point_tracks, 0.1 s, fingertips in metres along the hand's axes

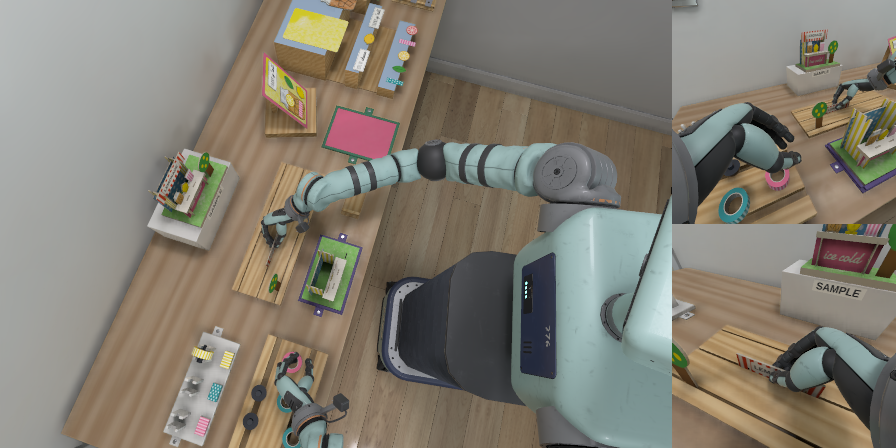R -160 50 984, -11 81 58, -95 -26 18, 0, tips 13 32 105, 17 44 105, 3 45 105. L -73 286 797, 20 -37 91, 95 29 -9, 15, tips 13 -26 105, 18 -53 106, 3 -53 106. Base. Camera 1809, 0 -28 -96
0: (273.7, 203.3, 0.914)
1: (276.4, 243.4, 0.982)
2: (269.3, 241.3, 0.986)
3 thumb: (0.013, 0.032, 0.105)
4 index: (0.017, 0.044, 0.105)
5 middle: (0.003, 0.045, 0.105)
10: (281.6, 406.3, 0.688)
11: (308.1, 362.6, 0.796)
12: (292.3, 357.3, 0.799)
13 thumb: (0.013, -0.026, 0.105)
14 index: (0.018, -0.053, 0.106)
15 middle: (0.003, -0.053, 0.106)
base: (0.000, 0.000, 0.000)

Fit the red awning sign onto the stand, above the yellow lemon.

0: (272.3, 201.2, 0.903)
1: (275.2, 241.9, 0.970)
2: (267.9, 239.8, 0.974)
3 thumb: (0.013, 0.039, 0.103)
4 index: (0.017, 0.038, 0.105)
5 middle: (0.004, 0.042, 0.105)
10: (281.6, 406.3, 0.688)
11: (308.0, 362.6, 0.796)
12: (292.4, 357.3, 0.799)
15 middle: (0.003, -0.054, 0.105)
